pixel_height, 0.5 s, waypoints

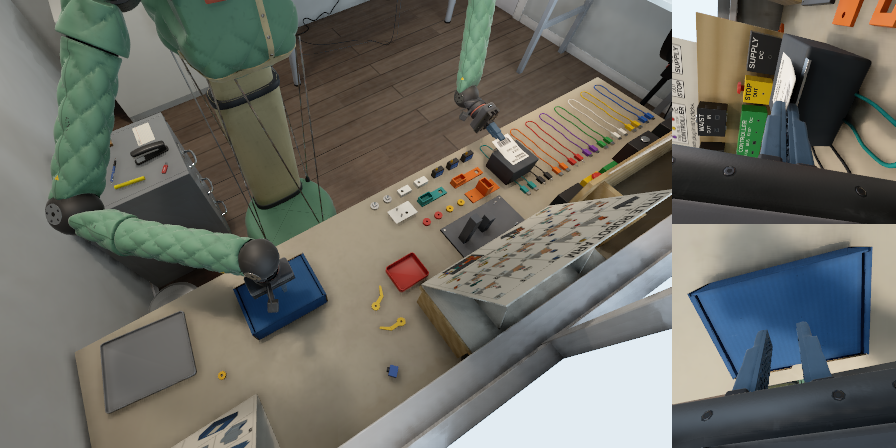R -197 872 294, -1 100 0, -87 -1 -48, 26. L 555 943 880, 49 22 -84, -11 98 19, 0. Base. Camera 1033, -4 87 49, 100 4 0

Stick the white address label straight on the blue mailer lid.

R276289162500500500500 L489133142500500499499 B500500500
